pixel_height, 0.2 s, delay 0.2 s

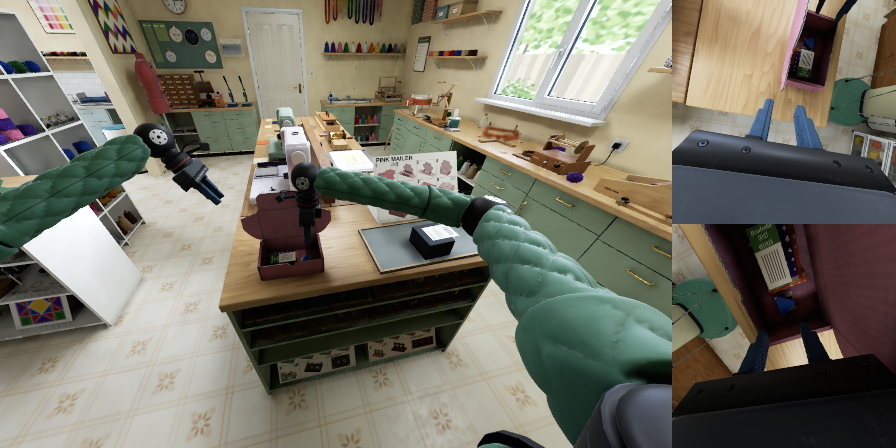R -94 485 590, -5 100 -2, -8 2 100, 44. L -373 359 620, 50 86 7, 19 -3 -98, 30. Base. Head -14 36. Camera 620, 0 60 80, 100 0 0

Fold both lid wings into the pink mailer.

R325215199484550527500 L217197261 B500500501 E500499
